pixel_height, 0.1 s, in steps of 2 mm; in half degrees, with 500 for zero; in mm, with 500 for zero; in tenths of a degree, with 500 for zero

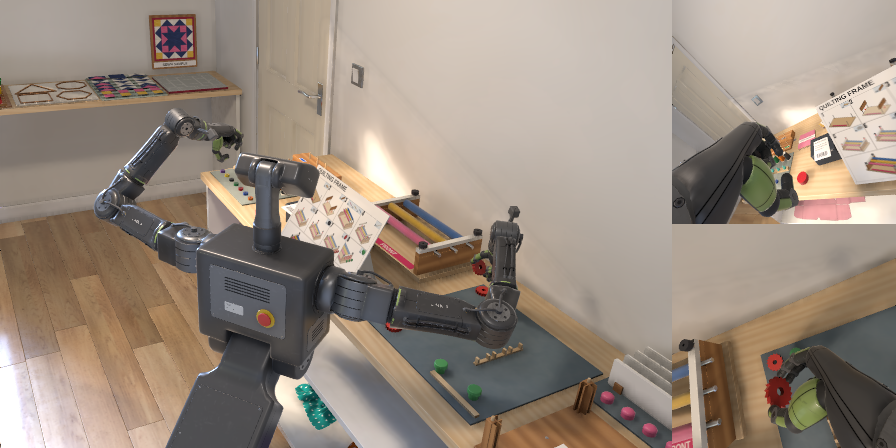R 469 929 1665, -48 60 64, 78 63 0, 39, tips 15 19 124, 24 73 125, 6 73 125, -10 43 56, -22 42 51. L -271 720 1904, 27 91 32, -58 42 -70, 16, tips 17 -26 107, 17 -69 108, 6 -44 74, -10 -40 66, -22 -39 60. Base. Camera 1857, 3 44 90, 100 -6 0

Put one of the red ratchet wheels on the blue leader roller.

R479260458522507521485t502520496i499489498m500490498r500500500l500500500 L232154568500500500501t500500500i500500500m500500500r500501500l501500500 B500500500
